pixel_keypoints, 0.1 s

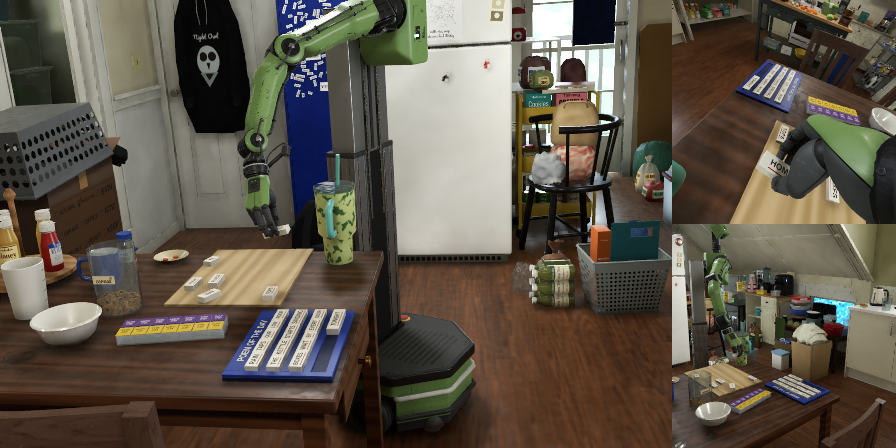R -156 10 1825, 33 85 41, -20 48 -85, 21, tips 15 28 125, 23 65 125, 6 64 126, -10 43 55. Base. Camera 653, -7 -96 -28

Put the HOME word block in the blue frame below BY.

R421443500440501497437508504t501512497i499494498m499493497r500500500 B540499477
